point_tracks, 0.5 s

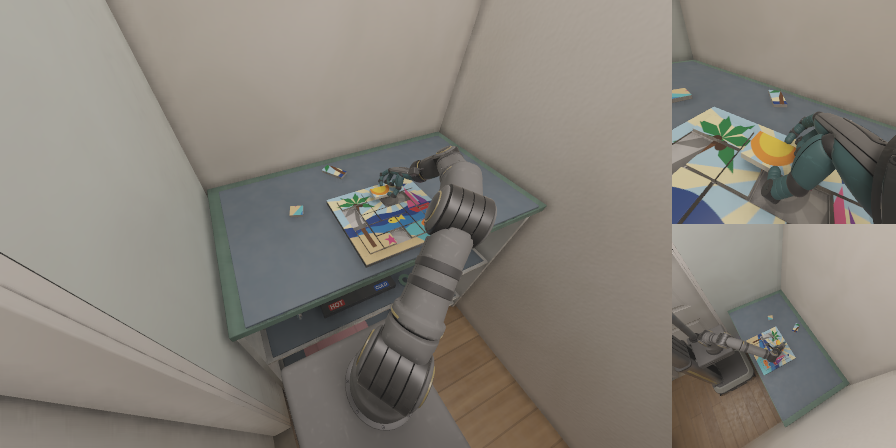R 156 -108 804, -49 71 50, -38 -69 62, 24, tips 14 14 91, 14 63 92, 6 37 53. Base. Camera 584, 0 -67 -74
0: (406.2, 159.1, 0.744)
1: (386.2, 194.2, 0.791)
2: (379.6, 186.0, 0.818)
3: (0.014, 0.014, 0.091)
4: (0.014, 0.063, 0.092)
5: (0.006, 0.037, 0.053)
base: (0.000, 0.000, 0.000)

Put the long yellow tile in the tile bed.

0: (417.1, 163.8, 0.751)
1: (396.3, 197.6, 0.799)
2: (391.3, 192.4, 0.816)
3: (0.014, 0.022, 0.089)
4: (0.015, 0.055, 0.089)
